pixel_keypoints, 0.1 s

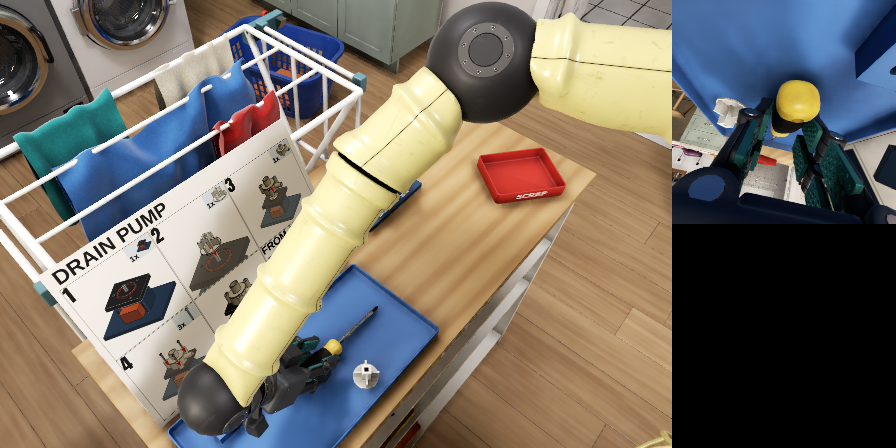R -33 216 825, 49 4 87, -72 -54 43, 33. Camera 817, 0 -63 -78

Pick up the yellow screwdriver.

R433722491482704500474692484
